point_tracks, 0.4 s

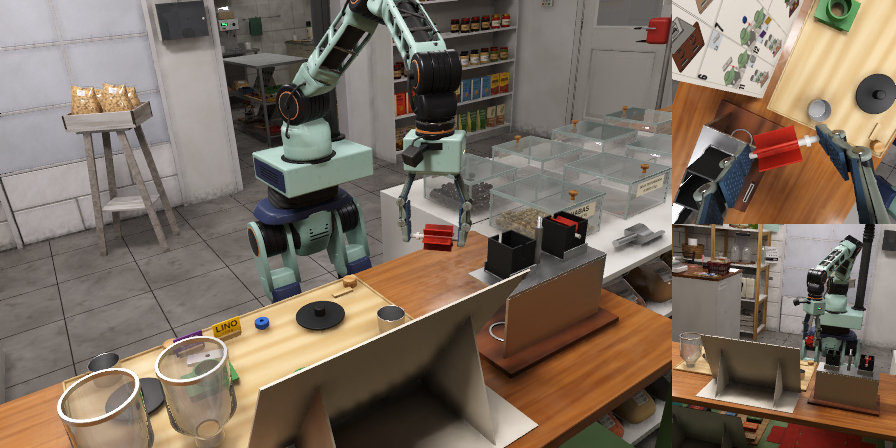R 176 16 934, 7 91 40, -94 -8 34, 85. Base. Camera 647, -8 -91 -41
0: (433.5, 168.2, 0.885)
1: (462.9, 234.4, 0.916)
2: (404.2, 229.6, 0.951)
base: (0.000, 0.000, 0.000)

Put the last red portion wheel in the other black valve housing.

0: (485.6, 145.1, 0.869)
1: (506.8, 217.8, 0.885)
2: (458.9, 204.9, 0.950)
